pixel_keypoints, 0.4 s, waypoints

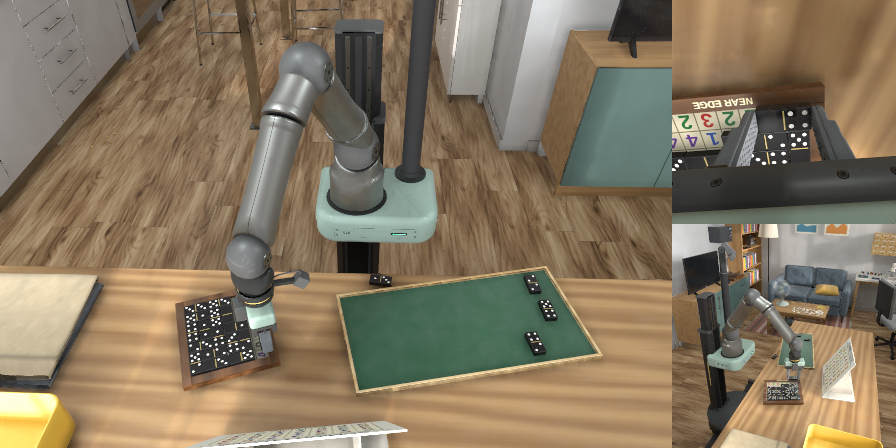R -143 221 1044, 3 74 67, 28 63 -72, 50. Base. Camera 912, -3 -75 -66

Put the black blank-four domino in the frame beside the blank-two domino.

R414609503419649500424685506 B500500500
